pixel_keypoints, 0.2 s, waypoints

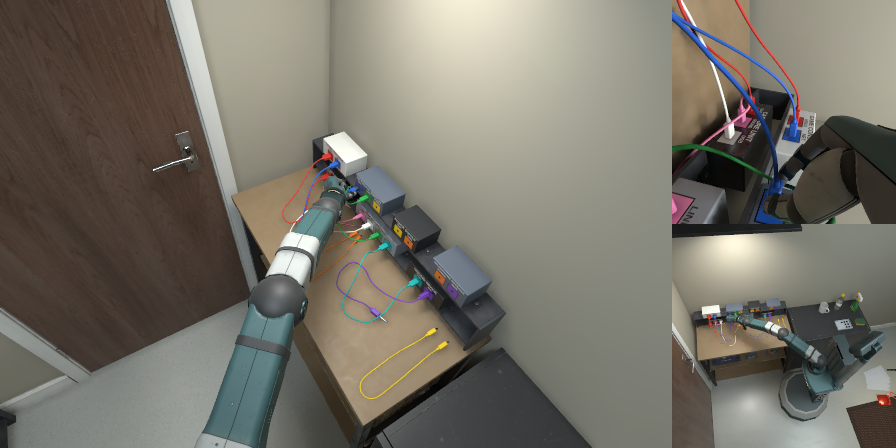R 44 -104 1163, 65 0 76, -51 -74 44, 3, tips 13 34 125, 16 58 126, 7 45 62. Base. Camera 977, 3 -65 -76

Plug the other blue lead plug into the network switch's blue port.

R488444502515451503513446500t503512497i502487496m500500500 B499500500
